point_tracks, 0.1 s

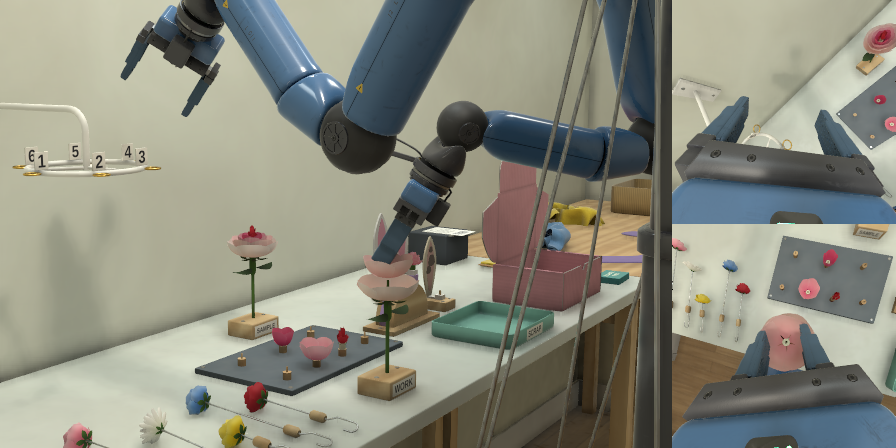R 76 44 1548, -49 84 23, 18 -16 97, 44. L -267 -206 1542, -51 64 58, 84 51 18, 94. Base. Camera 1296, 0 -99 -16
0: (425.3, 185.3, 1.520)
1: (381.9, 256.4, 1.517)
2: (387.6, 248.4, 1.579)
10: (192.4, 27.6, 1.473)
11: (191.1, 106.9, 1.552)
12: (125.3, 66.6, 1.532)
base: (0.000, 0.000, 0.000)

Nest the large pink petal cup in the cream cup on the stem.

0: (425.1, 188.3, 1.521)
1: (381.5, 259.6, 1.516)
2: (387.4, 251.0, 1.581)
